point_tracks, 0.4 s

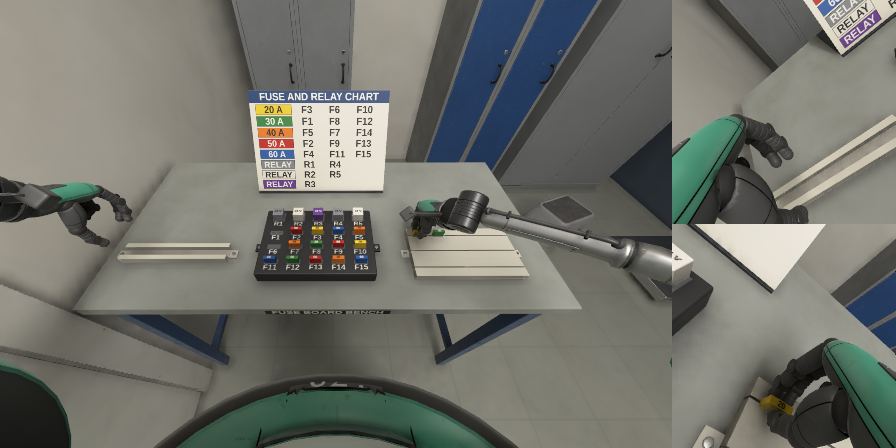R 229 20 651, 1 63 78, 1 -78 63, 7, tips 15 35 124, 24 56 126, 6 57 125, -10 41 66, -21 39 59. L -447 8 473, 0 64 77, -1 77 -64, 47, tips 15 -15 124, 24 -78 126, 7 -78 125, -10 -40 66, -22 -39 60. Base. Head 0 49. Camera 554, 0 -64 -77
0: (431.7, 199.4, 0.558)
1: (419.4, 234.2, 0.643)
2: (417.3, 226.4, 0.660)
3: (0.015, 0.035, 0.124)
4: (0.024, 0.056, 0.126)
5: (0.006, 0.057, 0.125)
6: (-0.010, 0.041, 0.066)
7: (-0.021, 0.039, 0.059)
10: (57.6, 180.5, 0.381)
11: (100.8, 240.8, 0.452)
12: (121.4, 214.4, 0.495)
13: (0.015, -0.015, 0.124)
14: (0.024, -0.078, 0.126)
15: (0.007, -0.078, 0.125)
16: (-0.010, -0.040, 0.066)
17: (-0.022, -0.039, 0.060)
base: (0.000, 0.000, 0.000)
head: (0.001, 0.852)

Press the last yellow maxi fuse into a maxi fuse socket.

0: (435.2, 191.1, 0.538)
1: (421.8, 227.1, 0.625)
2: (420.1, 221.2, 0.637)
3: (0.017, 0.047, 0.120)
4: (0.022, 0.050, 0.123)
5: (0.006, 0.052, 0.122)
6: (-0.010, 0.041, 0.063)
7: (-0.020, 0.039, 0.056)
10: (57.5, 180.5, 0.381)
11: (100.7, 240.9, 0.452)
12: (121.3, 214.4, 0.495)
14: (0.024, -0.077, 0.126)
16: (-0.010, -0.040, 0.065)
17: (-0.021, -0.039, 0.059)
